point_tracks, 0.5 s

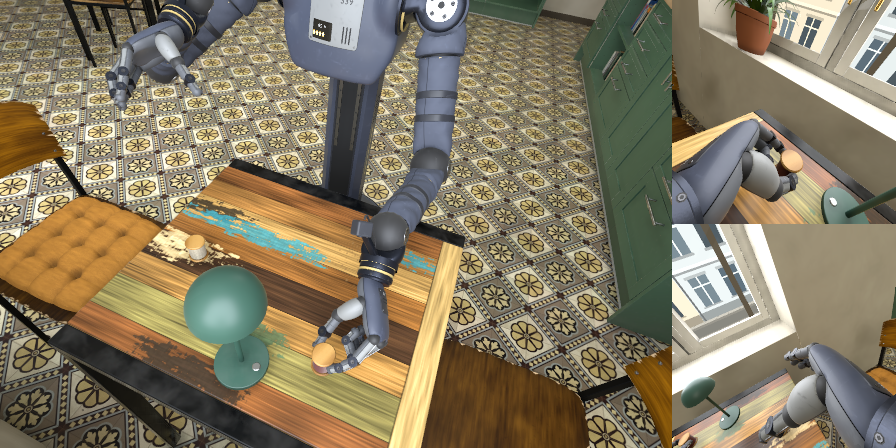R -294 -219 602, 31 95 -9, -88 24 -41, 96, tips 15 -12 123, 21 106 124, 4 106 125, -13 107 122, -28 104 102. L -12 204 561, -76 65 7, -51 -66 55, 16, tips 15 -24 124, 15 -66 125, 6 -44 65, -10 -41 58, -22 -41 53. Camera 1374, 9 -67 -74
0: (140.0, 27.3, 0.613)
1: (194.5, 88.7, 0.625)
2: (119.3, 95.3, 0.578)
3: (0.015, -0.012, 0.123)
4: (0.021, 0.106, 0.124)
5: (0.004, 0.106, 0.125)
6: (-0.013, 0.107, 0.122)
7: (-0.028, 0.104, 0.102)
10: (386.4, 305.7, 0.553)
11: (321.3, 344.7, 0.571)
12: (332.9, 364.5, 0.552)
13: (0.015, -0.024, 0.124)
14: (0.015, -0.066, 0.125)
15: (0.006, -0.044, 0.065)
16: (-0.010, -0.041, 0.058)
17: (-0.022, -0.041, 0.053)

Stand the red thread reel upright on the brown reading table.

0: (140.2, 27.0, 0.613)
1: (194.7, 88.4, 0.625)
2: (119.4, 95.0, 0.578)
10: (379.9, 258.7, 0.609)
11: (319.7, 291.0, 0.632)
12: (324.1, 301.2, 0.619)
13: (0.015, -0.031, 0.123)
14: (0.016, -0.058, 0.124)
15: (0.006, -0.045, 0.064)
17: (-0.022, -0.041, 0.052)
